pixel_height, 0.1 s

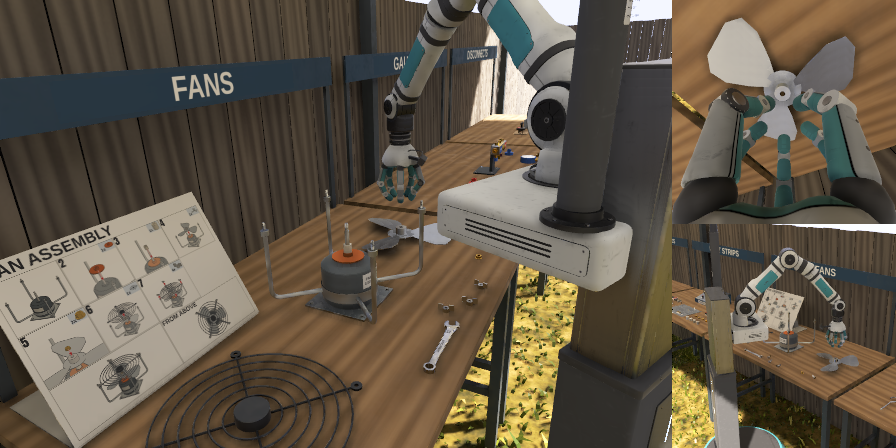R 165 391 1260, 0 100 -1, -90 0 43, 46, tips 0 -31 147, 29 -9 147, 18 25 147, -18 25 147, -29 -9 146. Base. Camera 526, -2 35 94, 100 6 0

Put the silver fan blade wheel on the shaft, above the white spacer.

R400209087501500500499t500500500i500500500m501500500r501500500l500500500 B500500500
